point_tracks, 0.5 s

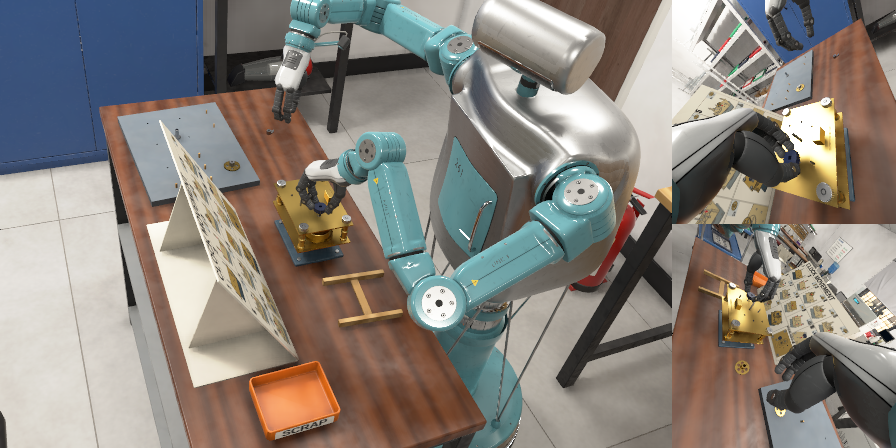R -104 -246 1512, -13 72 68, -38 60 -71, 25, tips 15 27 125, 23 67 125, 6 67 125. L -29 -38 1370, -12 72 68, 87 40 -27, 18, tips 16 -31 124, 24 -65 125, 6 -64 125. Base. Camera 1892, 12 -72 -68
0: (292.4, 63.0, 1.430)
1: (292.2, 106.2, 1.528)
2: (283.4, 116.0, 1.496)
3: (0.015, 0.027, 0.125)
4: (0.023, 0.067, 0.125)
5: (0.006, 0.067, 0.125)
10: (327.0, 156.6, 1.288)
11: (328.7, 207.8, 1.365)
12: (312.0, 200.1, 1.376)
13: (0.016, -0.031, 0.124)
14: (0.024, -0.065, 0.125)
15: (0.006, -0.064, 0.125)
base: (0.000, 0.000, 0.000)

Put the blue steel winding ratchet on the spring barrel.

5: (0.006, 0.066, 0.125)
10: (326.7, 160.0, 1.294)
11: (325.3, 209.3, 1.372)
12: (314.9, 204.5, 1.379)
13: (0.017, -0.038, 0.122)
14: (0.024, -0.062, 0.124)
15: (0.006, -0.061, 0.124)
